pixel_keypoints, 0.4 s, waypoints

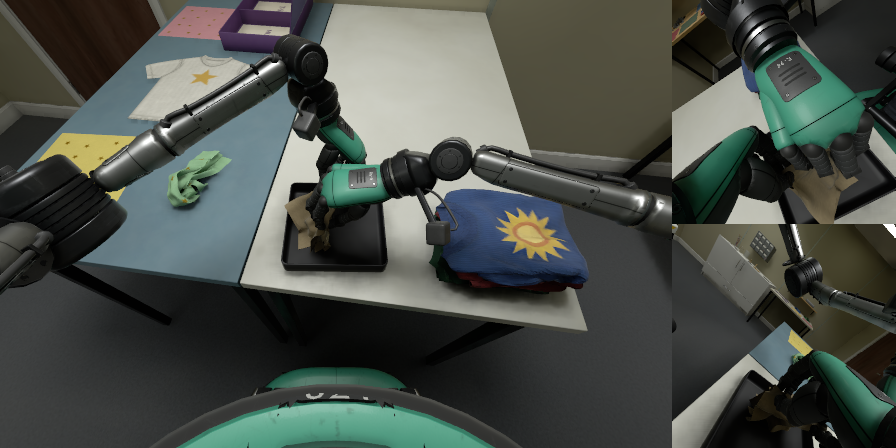R -15 -2 491, -33 45 83, -94 -18 -28, 0, tips 15 40 123, 21 55 125, 4 55 125, -13 51 122, -28 52 110. L -10 -73 539, -32 57 76, -95 -17 -27, 0, tips 16 -39 123, 21 -54 125, 4 -54 125, -13 -49 122, -28 -51 110. Base. Head 0 51. Camera 1298, 0 -54 -84

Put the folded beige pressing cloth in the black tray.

R540447526513504519502501518t501507498i500495499m500498499r500499500l500500500 L537373523504445517514448518t500491497i500505498m500502500r500500500l500500500 B500500500 E501500
